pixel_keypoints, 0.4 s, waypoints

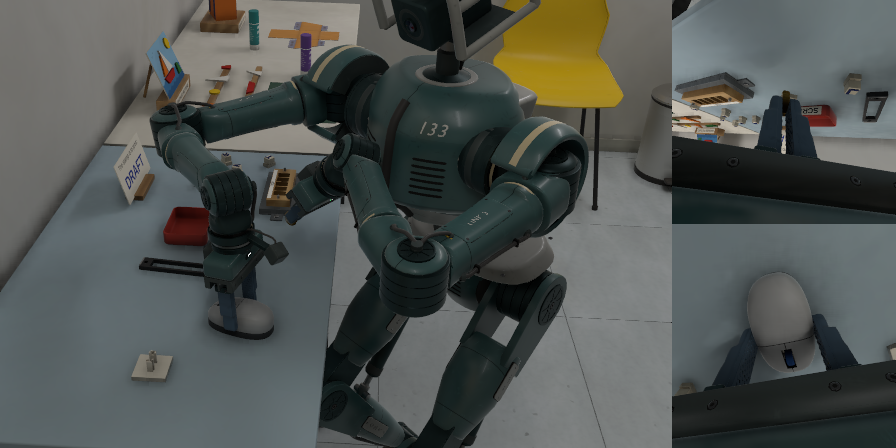R -150 135 1268, 3 87 50, -36 48 -80, 57. L -71 -17 1428, -50 42 76, -67 36 -65, 6. Base. Camera 1585, 3 -86 -52

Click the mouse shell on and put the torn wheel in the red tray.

R397542506414620503395656509 L492438500455488501463481498 B500500500
